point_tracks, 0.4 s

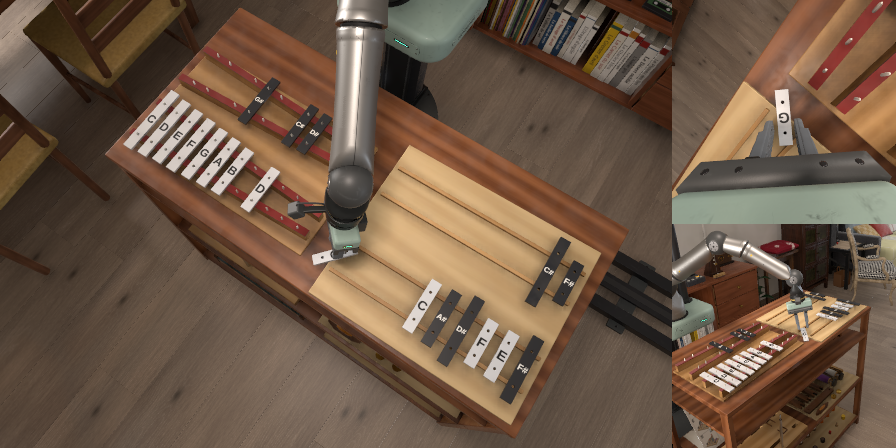R 0 42 1073, -10 48 87, -17 -87 46, 29. Base. Camera 1942, -2 -33 -94
0: (342.1, 214.6, 0.969)
1: (337.4, 255.1, 1.062)
2: (333.1, 233.4, 1.084)
base: (0.000, 0.000, 0.000)

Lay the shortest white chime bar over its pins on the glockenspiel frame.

0: (340.2, 223.1, 0.996)
1: (335.6, 261.7, 1.090)
2: (331.2, 240.4, 1.112)
